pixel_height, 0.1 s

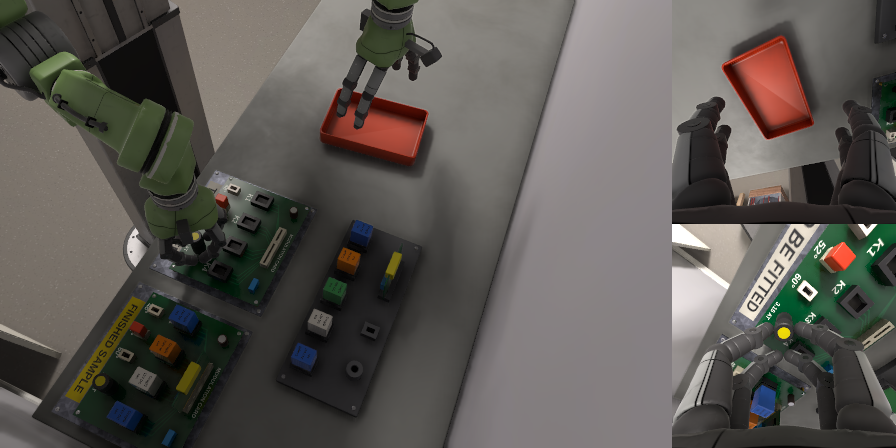R -185 715 367, -1 100 -1, 96 1 28, 22, tips 19 -19 147, 18 19 147, -18 7 147, -18 -10 146. L 100 638 630, 0 100 0, -66 0 -75, 126, tips 18 74 147, 18 -74 147, -18 -74 147, -18 74 147. Base. Camera 766, 4 87 50, 100 -4 0

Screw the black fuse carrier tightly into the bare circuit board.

R191246051500541500501t500500500i500500500m500497500r500505500 B500500500
